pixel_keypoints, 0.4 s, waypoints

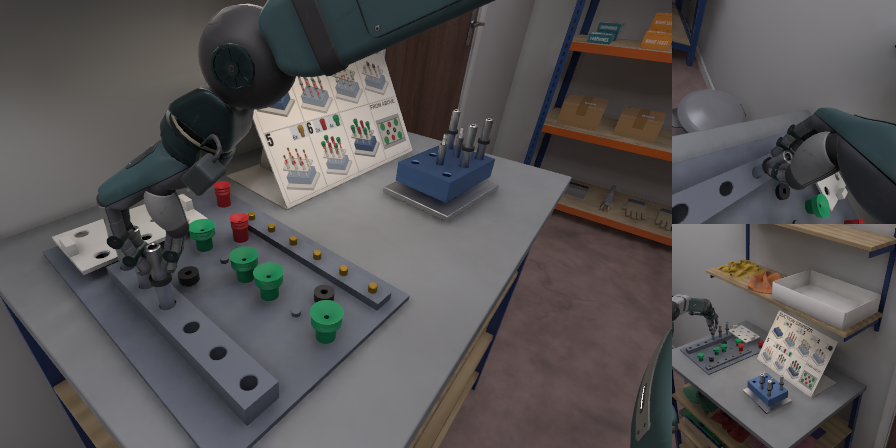R -192 38 415, -5 84 54, -99 -12 10, 8, tips 15 35 124, 24 58 125, 6 57 125. Base. Camera 365, 5 -84 -54

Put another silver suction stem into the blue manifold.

R290346457329517465311513464t500506498i499496499m500497499 B500500500
